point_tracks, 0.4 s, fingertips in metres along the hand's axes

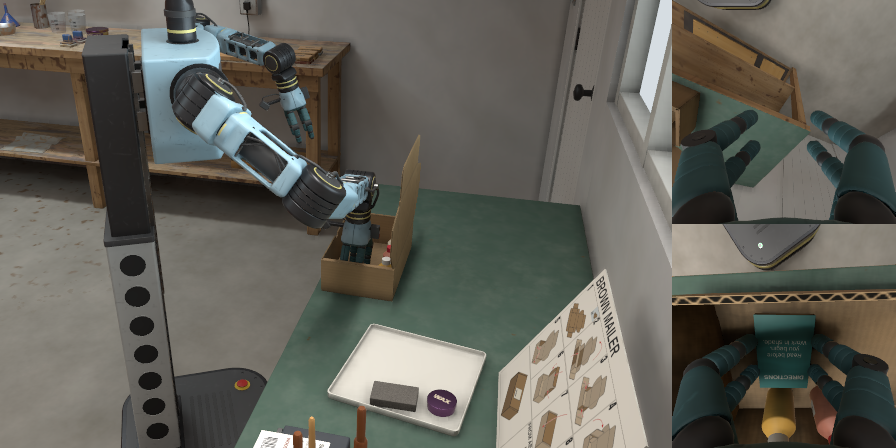R 49 107 1611, -1 89 45, 28 -43 86, 53, tips 19 -34 131, 19 35 131, -19 34 131, -19 -35 131. L -96 -261 1896, 25 84 49, -25 -43 87, 52, tips 19 34 131, 19 -34 131, -19 -34 131, -19 34 131. Base. Camera 1619, 1 -89 -46
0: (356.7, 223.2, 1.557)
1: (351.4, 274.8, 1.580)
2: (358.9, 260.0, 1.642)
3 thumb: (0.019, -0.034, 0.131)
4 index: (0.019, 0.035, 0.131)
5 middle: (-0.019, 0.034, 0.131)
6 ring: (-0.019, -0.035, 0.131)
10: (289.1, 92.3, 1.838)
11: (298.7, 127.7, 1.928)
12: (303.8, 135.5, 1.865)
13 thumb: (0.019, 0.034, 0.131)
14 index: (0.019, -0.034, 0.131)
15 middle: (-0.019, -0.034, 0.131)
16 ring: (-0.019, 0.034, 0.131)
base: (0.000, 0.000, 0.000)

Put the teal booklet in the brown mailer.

0: (356.4, 226.2, 1.559)
1: (351.2, 277.9, 1.582)
2: (359.0, 262.5, 1.646)
3 thumb: (0.019, -0.036, 0.131)
4 index: (0.019, 0.037, 0.131)
5 middle: (-0.019, 0.036, 0.131)
6 ring: (-0.019, -0.037, 0.131)
10: (289.1, 92.3, 1.838)
11: (298.7, 127.6, 1.928)
12: (303.9, 135.5, 1.865)
13 thumb: (0.019, 0.035, 0.131)
14 index: (0.019, -0.035, 0.131)
15 middle: (-0.019, -0.035, 0.131)
